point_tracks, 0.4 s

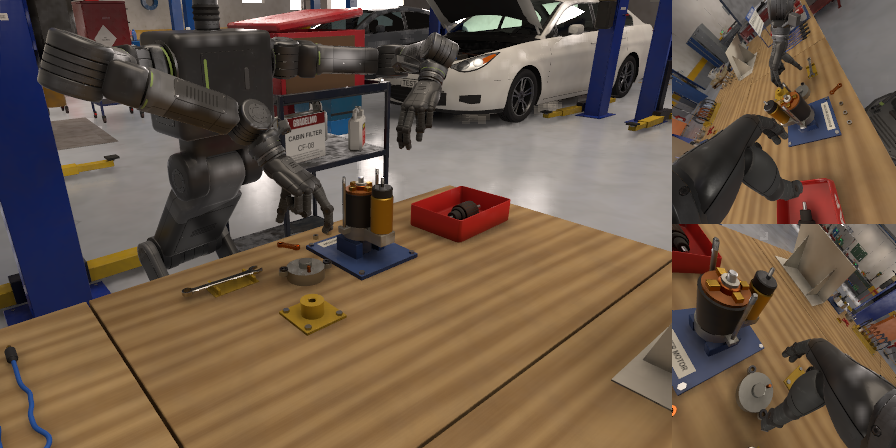R -66 -5 1010, 1 92 39, 90 16 -40, 94, tips 15 -8 124, 24 101 125, 7 101 125, -10 40 66, -21 39 59. L 183 -202 1198, 1 92 39, 52 -34 78, 66, tips 15 -6 124, 24 -87 125, 6 -87 126, -10 -40 66, -21 -39 60. Base. Camera 1312, -2 -92 -39
0: (300.2, 163.0, 0.964)
1: (278.2, 216.1, 1.033)
2: (327.6, 224.8, 0.988)
3: (0.015, -0.008, 0.124)
4: (0.024, 0.101, 0.125)
5: (0.007, 0.101, 0.125)
6: (-0.010, 0.040, 0.066)
7: (-0.021, 0.039, 0.059)
10: (413.7, 87.5, 1.152)
11: (418.3, 135.3, 1.232)
12: (403.9, 142.6, 1.165)
13: (0.015, -0.006, 0.124)
14: (0.024, -0.087, 0.125)
15: (0.006, -0.087, 0.126)
16: (-0.010, -0.040, 0.066)
17: (-0.021, -0.039, 0.060)
base: (0.000, 0.000, 0.000)

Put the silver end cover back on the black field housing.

0: (301.1, 191.0, 0.987)
1: (279.6, 241.2, 1.055)
2: (328.0, 250.8, 1.010)
10: (413.5, 87.4, 1.152)
11: (418.1, 135.1, 1.232)
12: (403.6, 142.4, 1.164)
